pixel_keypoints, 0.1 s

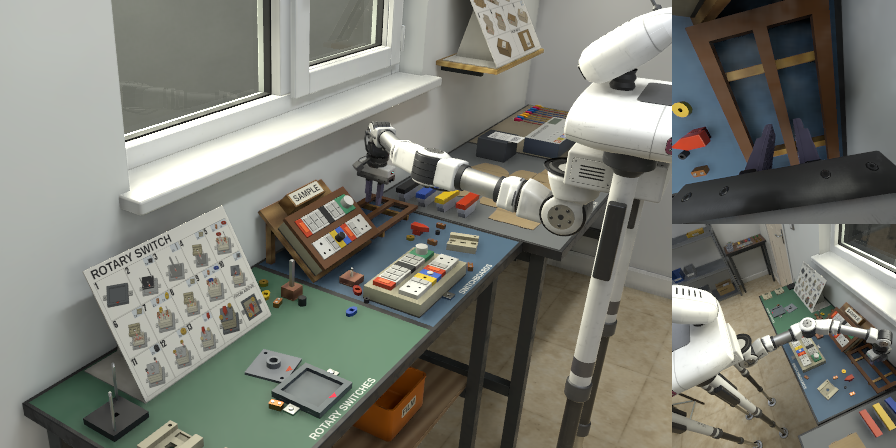R 119 -78 2304, -7 89 45, -83 -30 47, 26. Base. Camera 971, 3 -91 -42

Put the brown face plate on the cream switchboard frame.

R540421505542477505530471505 B500500500
